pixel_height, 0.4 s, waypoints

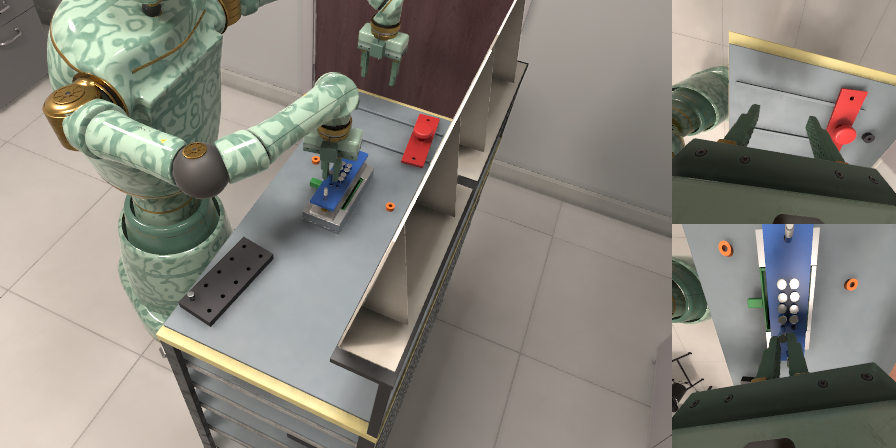R 28 863 846, 0 100 1, 97 0 -23, 12. L 146 855 1187, -1 100 -1, 91 1 -42, 65. Base. Camera 984, 3 77 63, 100 -4 0

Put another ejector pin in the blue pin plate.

R330176112500500500497 L378075129 B500500500
